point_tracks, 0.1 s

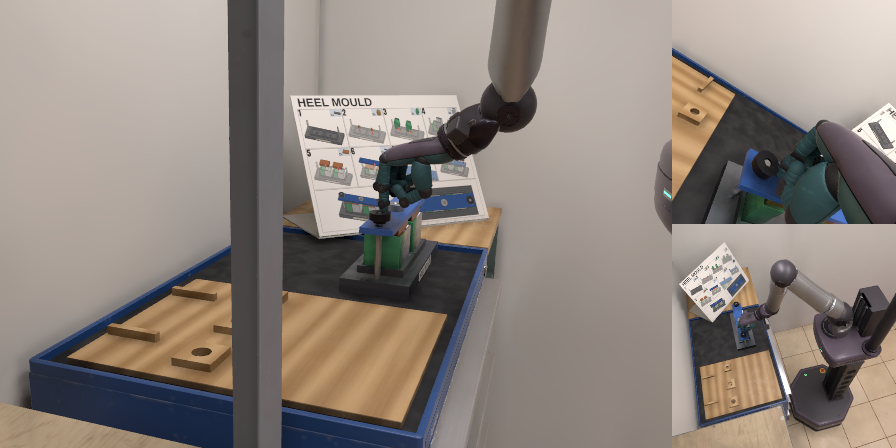R 83 -21 1008, -26 90 36, -84 -39 37, 0, tips 21 44 80, 16 54 126, 6 43 75, -10 40 66, -22 39 60. Base. Camera 357, 3 -97 -25
0: (411.9, 136.2, 0.965)
1: (394.4, 212.2, 1.004)
2: (383.1, 207.3, 1.011)
3: (0.021, 0.044, 0.080)
4: (0.016, 0.054, 0.126)
5: (0.006, 0.043, 0.075)
6: (-0.010, 0.040, 0.066)
7: (-0.022, 0.039, 0.060)
base: (0.000, 0.000, 0.000)

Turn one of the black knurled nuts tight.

0: (416.0, 138.3, 0.946)
1: (398.2, 215.7, 0.985)
2: (386.6, 210.7, 0.993)
4: (0.016, 0.051, 0.126)
5: (0.006, 0.044, 0.075)
6: (-0.010, 0.040, 0.067)
base: (0.000, 0.000, -0.001)
